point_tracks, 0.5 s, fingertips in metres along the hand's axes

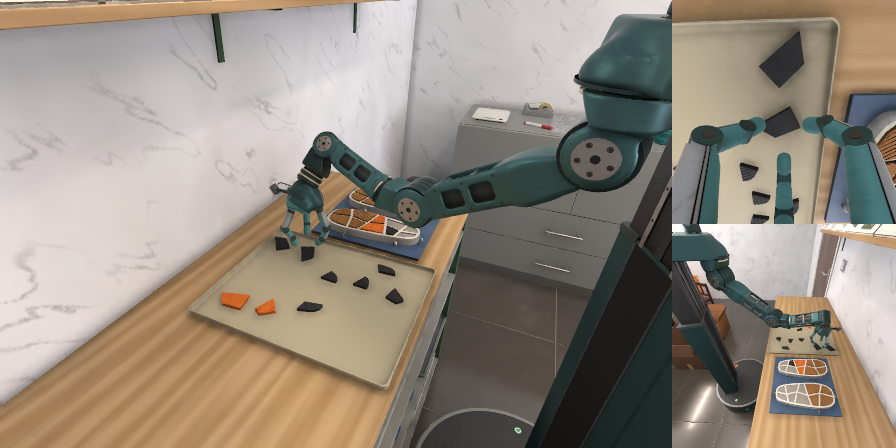R -77 34 1045, 0 86 51, 84 -28 47, 50, tips 0 -34 152, 29 17 152, -29 17 152. Base. Camera 622, 1 -86 -51
0: (304.1, 195.3, 0.984)
1: (293.9, 240.1, 1.029)
2: (317.3, 232.2, 1.062)
3 thumb: (0.000, -0.034, 0.152)
4 index: (0.029, 0.017, 0.152)
5 middle: (-0.029, 0.017, 0.152)
base: (0.000, 0.000, 0.000)

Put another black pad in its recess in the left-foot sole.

0: (303.8, 200.6, 0.989)
1: (293.5, 245.0, 1.034)
2: (316.9, 236.9, 1.067)
3 thumb: (0.000, -0.033, 0.153)
